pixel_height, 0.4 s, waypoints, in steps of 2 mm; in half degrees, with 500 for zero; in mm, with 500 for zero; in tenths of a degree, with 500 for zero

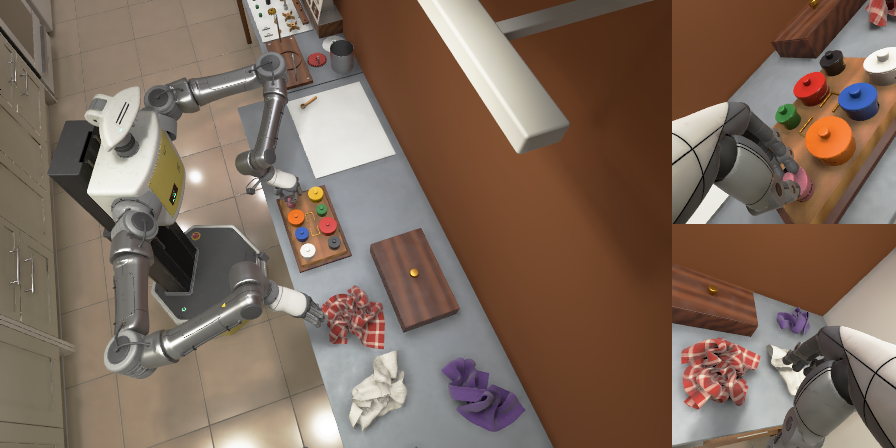R -145 1249 376, 0 100 0, 96 0 -27, 104, tips 9 -10 133, 25 112 135, 7 113 135, -11 113 131. L -217 1443 853, 1 100 0, -100 1 5, 6, tips 16 -35 134, 25 -57 134, 6 -57 133, -12 -46 60. Base. Camera 2366, -3 89 46, 100 3 0

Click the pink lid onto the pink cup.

R299309558500500500500 L289199456500500501494t502484495i499504499m500505498r500500500 B500500500
